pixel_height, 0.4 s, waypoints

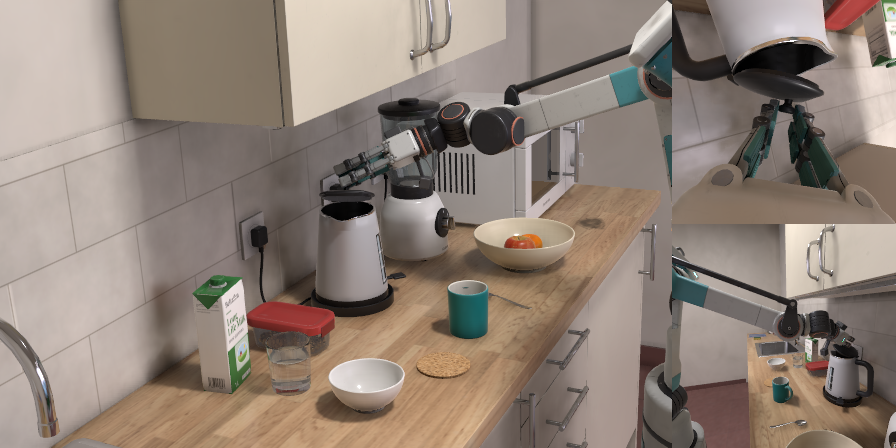R -8 531 1984, -93 36 -3, -14 -42 -90, 22. Camera 815, -2 31 95, 100 6 0

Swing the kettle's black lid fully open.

R348166296468501505492
